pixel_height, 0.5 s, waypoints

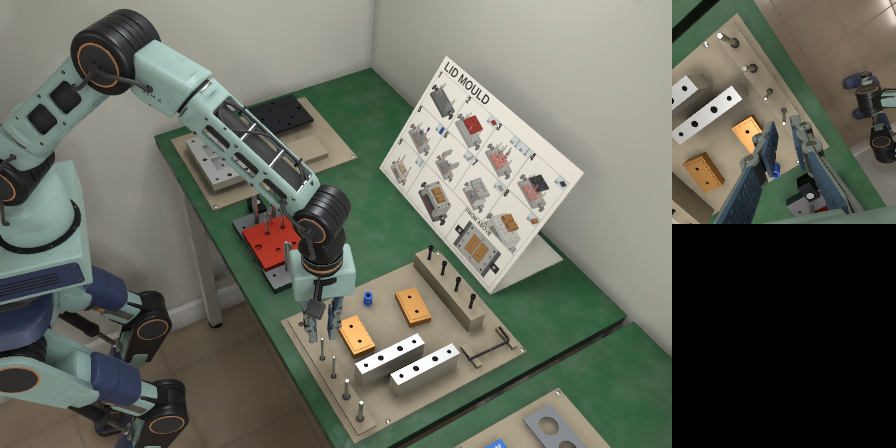R -12 960 651, 0 100 0, -99 0 -16, 20. Base. Camera 1059, 1 73 68, 100 -1 0

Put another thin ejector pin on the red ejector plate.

R321337069
